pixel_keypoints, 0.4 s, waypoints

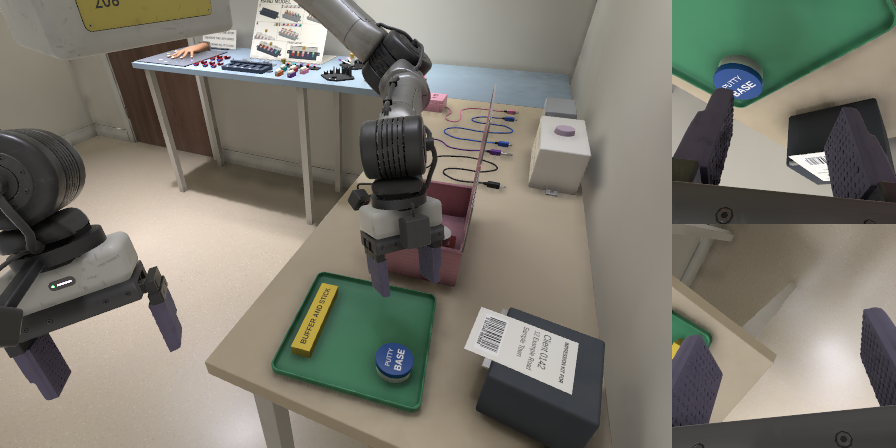R -207 120 362, 24 91 33, -91 33 -24, 94. L 94 71 522, 13 95 28, 94 -21 26, 62. Base. Camera 464, -2 -81 -58

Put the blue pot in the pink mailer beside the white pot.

R219517500341654500214728500 L558502414590636402526645431 B500500500
